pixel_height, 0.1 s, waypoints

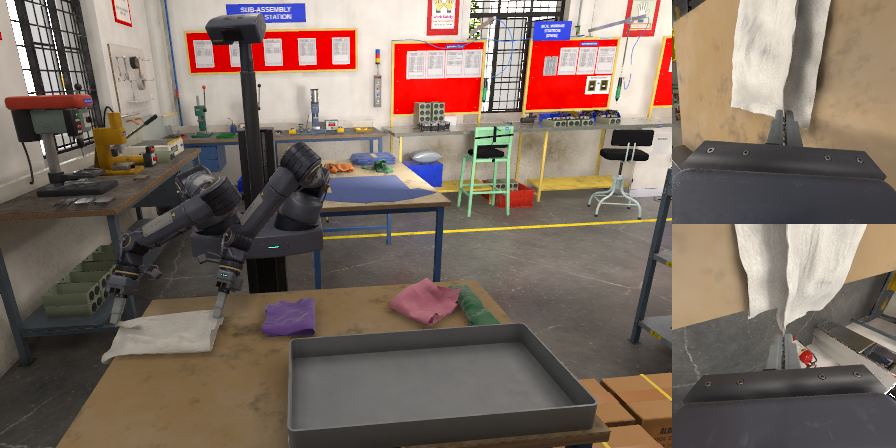R -646 635 1089, -16 84 -52, 11 -51 -86, 2. L -357 632 1103, -23 81 -55, -8 55 83, 2. Base. Camera 665, -1 32 95, 100 3 0

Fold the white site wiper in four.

R116314036500500500498 L216310038500500500498 B500500500
